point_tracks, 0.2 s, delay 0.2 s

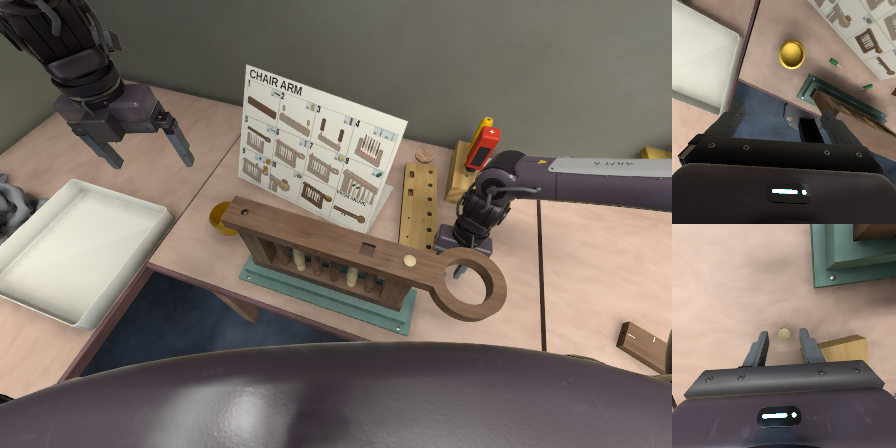R 268 111 690, -9 69 71, -93 -31 18, 44. L -310 -109 475, 0 52 86, 100 -4 2, 110. Base. Camera 685, 0 -51 -86
0: (465.4, 236.1, 0.605)
1: (458.0, 273.1, 0.685)
2: (431.8, 264.3, 0.696)
10: (99.6, 93.1, 0.373)
11: (189.5, 156.9, 0.477)
12: (111.1, 159.2, 0.474)
base: (0.000, 0.000, 0.000)

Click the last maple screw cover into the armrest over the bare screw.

0: (462.1, 241.4, 0.616)
1: (455.2, 277.0, 0.697)
2: (429.5, 268.3, 0.708)
10: (99.9, 93.0, 0.373)
11: (189.7, 156.8, 0.477)
12: (111.3, 159.2, 0.474)
